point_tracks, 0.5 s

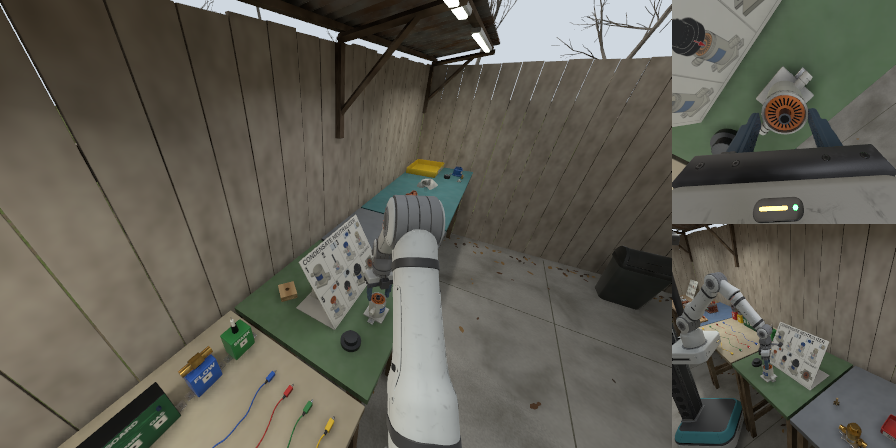R 163 276 904, 0 86 51, 97 -12 20, 62. Base. Camera 795, 0 -86 -51
0: (380.3, 270.8, 0.844)
1: (367.2, 296.2, 0.896)
2: (387.1, 292.5, 0.913)
base: (0.000, 0.000, 0.000)

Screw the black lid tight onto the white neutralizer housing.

0: (374.5, 265.3, 0.784)
1: (360.8, 295.3, 0.827)
2: (381.9, 286.5, 0.864)
